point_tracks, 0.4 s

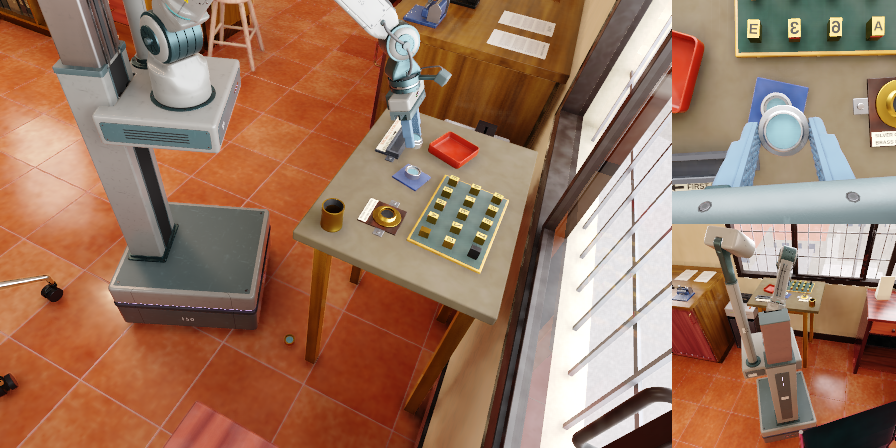R 181 -205 1012, 24 75 61, -42 65 -64, 39. Base. Camera 1516, 9 -67 -73
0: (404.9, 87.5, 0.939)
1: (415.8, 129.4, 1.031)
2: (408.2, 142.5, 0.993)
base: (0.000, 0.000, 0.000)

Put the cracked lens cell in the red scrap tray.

0: (434.5, 82.3, 0.987)
1: (441.6, 124.8, 1.071)
2: (440.9, 129.2, 1.057)
